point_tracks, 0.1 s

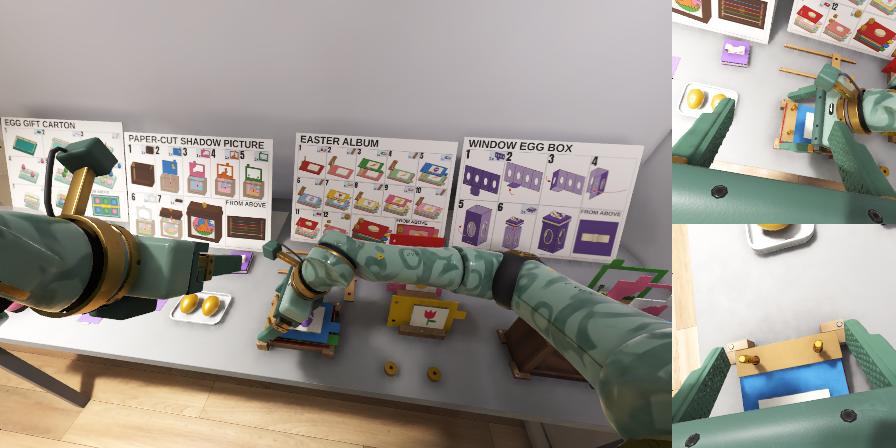R -124 175 512, -60 58 56, 13 -62 78, 97. L -172 45 321, 9 12 99, 99 8 -10, 80. Base. Head -22 39. Camera 508, 0 -78 -63
0: (304.9, 283.2, 0.445)
1: (263.1, 338.2, 0.466)
2: (281.6, 286.4, 0.558)
10: (104.8, 262.3, 0.203)
11: (236.3, 262.7, 0.316)
12: (162.0, 255.3, 0.326)
base: (0.000, 0.000, 0.000)
head: (-0.388, 0.680)

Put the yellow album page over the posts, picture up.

0: (304.3, 278.8, 0.438)
1: (261.9, 334.9, 0.460)
2: (280.9, 282.9, 0.551)
10: (104.9, 262.2, 0.203)
11: (236.3, 262.7, 0.316)
12: (162.0, 255.2, 0.327)
head: (-0.387, 0.680)
